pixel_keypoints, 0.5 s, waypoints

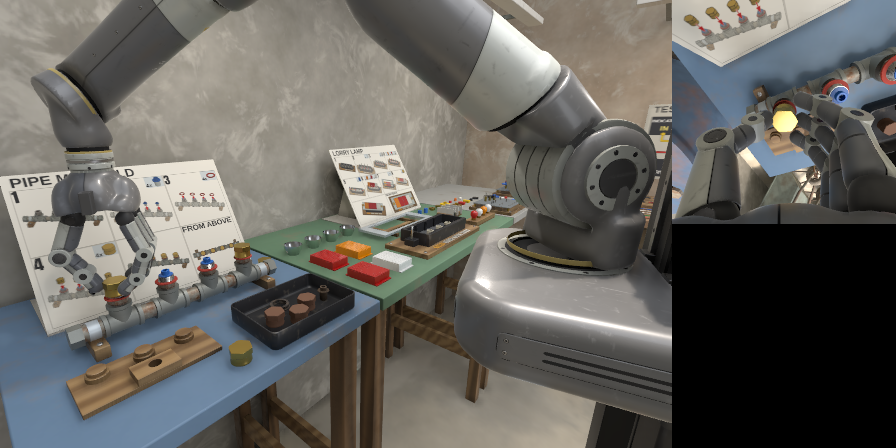R -364 88 566, 0 96 27, 93 -10 35, 28, tips 0 -26 175, 30 20 177, 0 26 178, -30 20 177. Base. Camera 1199, -1 -96 -27

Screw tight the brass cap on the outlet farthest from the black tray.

R264472501262579516295578486t500496500i500503500m500503500r500503500 B500500500
